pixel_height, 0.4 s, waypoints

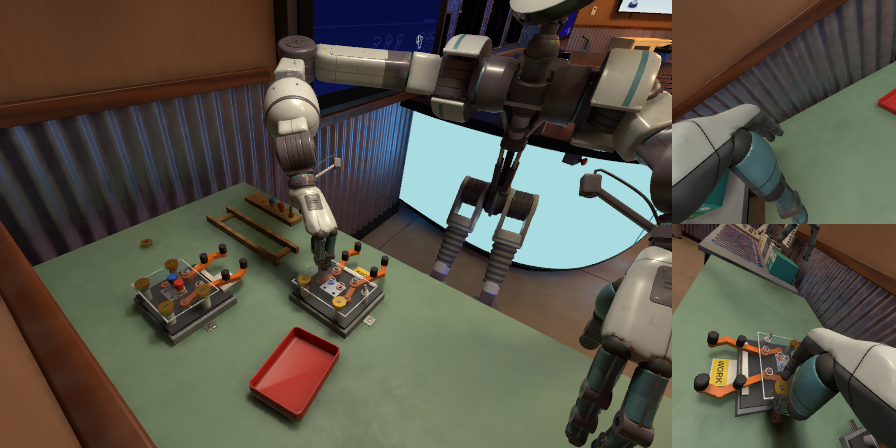R -15 515 614, 2 100 -4, 33 -4 -94, 15, tips 21 33 153, 23 82 155, 8 54 93. L 311 359 221, -1 100 0, 55 1 84, 119, tips 21 14 152, 30 -130 154, 6 -130 154. Base. Camera 600, 2 56 83, 100 -4 0

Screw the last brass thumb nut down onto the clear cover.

R320255091500500500508t501495500i499504500m500500500 L589380241 B500500500
